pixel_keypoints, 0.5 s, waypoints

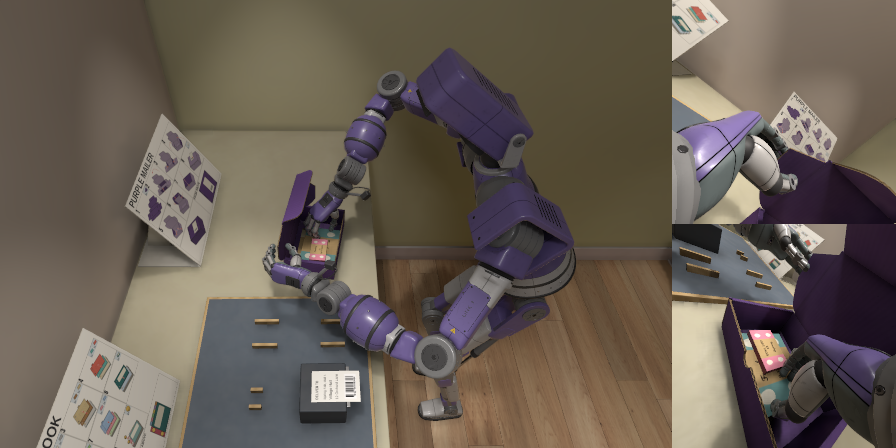R -36 24 1558, -2 68 74, -83 40 -39, 37, tips 15 22 123, 21 74 124, 4 75 125, -13 77 122. L -153 67 1347, -25 -62 75, 97 -13 21, 26, tips 15 -24 124, 21 -65 125, 4 -65 125, -12 -67 121. Base. Camera 2048, 1 -67 -74

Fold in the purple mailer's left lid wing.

R489474508497506508480519507t500496501i500501501m500501501r500500500 L451581500449533499438536502t500493500i500510500m500511500r500508500
